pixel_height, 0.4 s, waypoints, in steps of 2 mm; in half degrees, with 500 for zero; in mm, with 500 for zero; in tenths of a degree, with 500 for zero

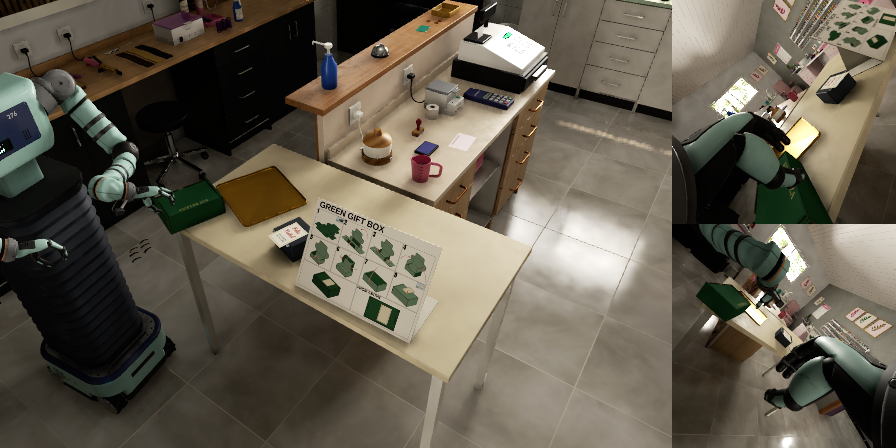R -836 1048 1075, 30 94 16, 84 -34 43, 26, tips 12 20 104, 17 58 106, 3 59 105. L -597 1082 1359, 37 91 17, -82 41 -39, 36, tips 13 -15 104, 17 -63 105, 4 -63 105. Base. Camera 2113, -1 65 76, 100 2 0

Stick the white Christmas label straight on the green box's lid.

R056259533500500500499t500500499i500501500m500500501 L165205516500500500501t500500500i500500500m500500500 B514445530
